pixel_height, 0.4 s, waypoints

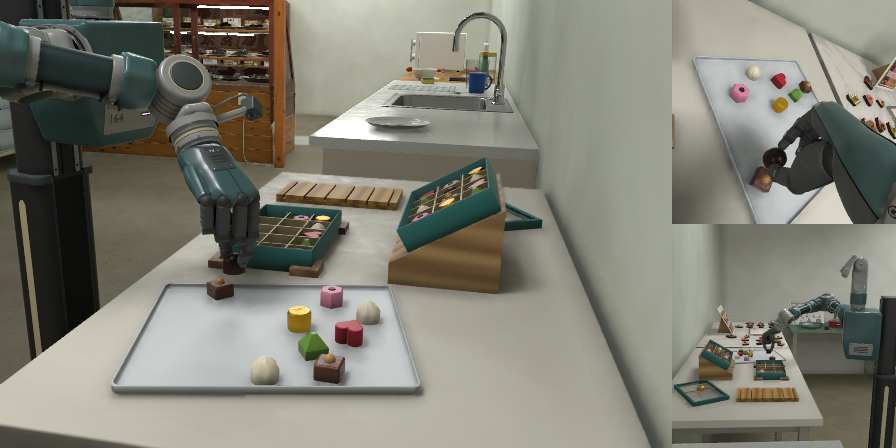R -122 283 806, 1 100 0, 64 0 -77, 11, tips 15 28 125, 15 64 126, 7 44 69, -10 41 61, -21 40 55. Base. Camera 352, 1 29 96, 100 -3 0

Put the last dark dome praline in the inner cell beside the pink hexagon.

R269210084500507500489t501505499i501495499m500500500r500500500l500500500 B500500500
